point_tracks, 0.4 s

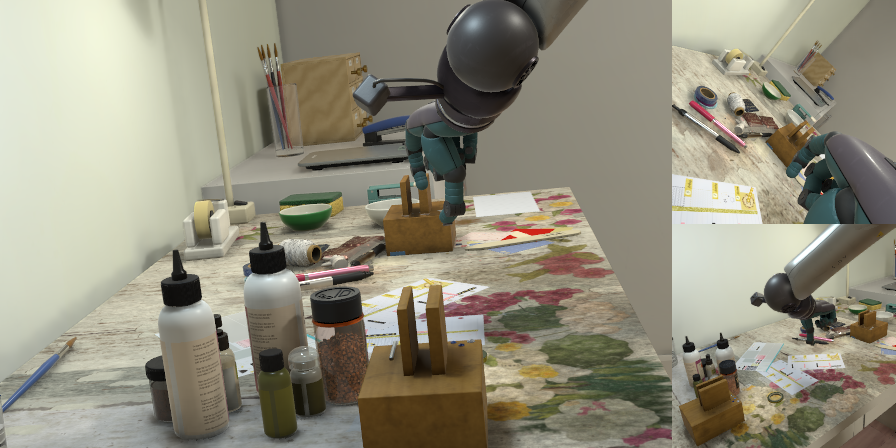R 103 -25 1026, 7 86 51, -26 -48 84, 41, tips 15 8 117, 15 86 118, 6 43 75, -10 40 66, -21 39 60. Camera 300, -12 -97 -19
0: (430.9, 93.4, 0.965)
1: (443.3, 213.3, 1.000)
2: (423.3, 186.4, 1.051)
3: (0.015, 0.008, 0.117)
4: (0.015, 0.086, 0.118)
5: (0.006, 0.043, 0.075)
6: (-0.010, 0.040, 0.066)
7: (-0.021, 0.039, 0.060)

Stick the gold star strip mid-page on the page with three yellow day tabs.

0: (418.6, 128.5, 1.042)
1: (428.1, 234.8, 1.089)
2: (407.7, 205.3, 1.137)
3: (0.015, 0.009, 0.117)
4: (0.016, 0.086, 0.118)
6: (-0.011, 0.040, 0.066)
